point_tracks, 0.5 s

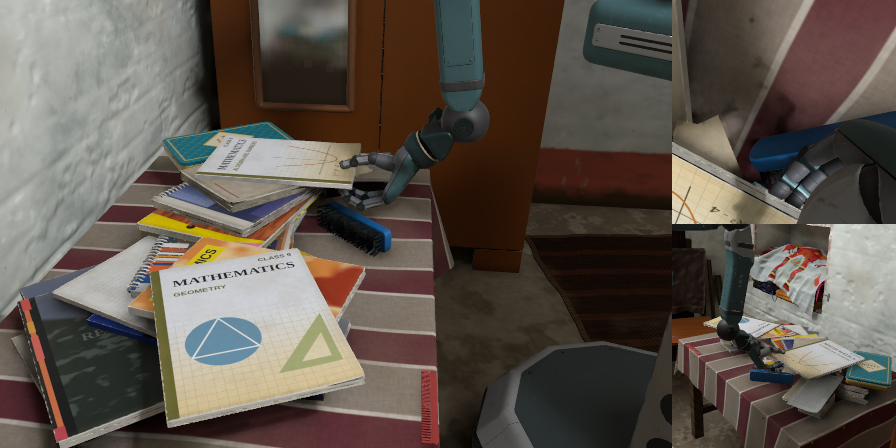R 21 -84 1137, -94 -10 33, 2 94 34, 28, tips 15 25 125, 21 68 125, 4 69 125. Camera 1122, 0 -88 -47
0: (412.1, 181.2, 1.097)
1: (346.3, 163.2, 1.129)
2: (346.7, 189.1, 1.145)
3: (0.015, 0.025, 0.125)
4: (0.021, 0.068, 0.125)
5: (0.004, 0.069, 0.125)

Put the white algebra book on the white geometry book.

0: (412.3, 181.3, 1.097)
1: (346.5, 168.0, 1.131)
2: (346.8, 184.7, 1.142)
3: (0.015, 0.035, 0.125)
4: (0.021, 0.058, 0.126)
5: (0.004, 0.060, 0.126)
